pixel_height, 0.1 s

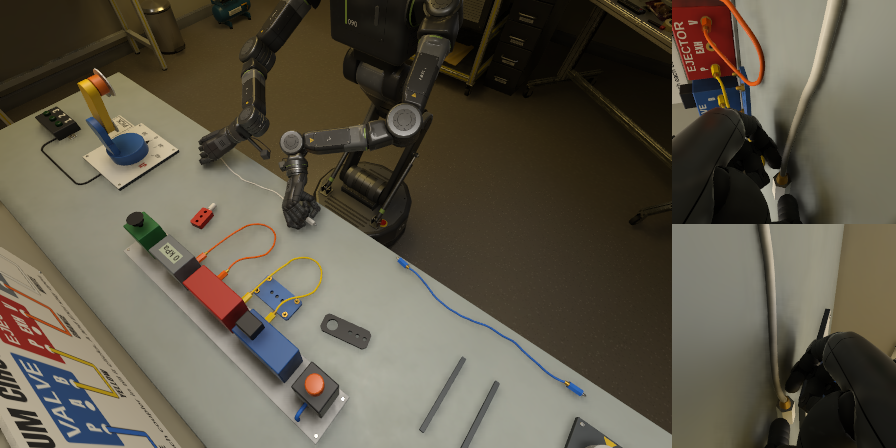R -424 794 836, -59 64 50, -63 1 -77, 13, tips 17 27 106, 17 67 107, 6 43 75, -10 40 66, -22 39 60. L -79 794 555, 60 63 -48, 63 -1 78, 13, tips 16 -27 106, 17 -67 107, 6 -43 75, -10 -40 66, -21 -40 59. Base. Camera 796, -1 82 57, 100 1 0

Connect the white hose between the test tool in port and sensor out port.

R211154000501500499494t501504501i501495501m500500500r500500500l500500500 L310223000502501499493t501495501i500504501m500500500r500500500l500500501 B500500500
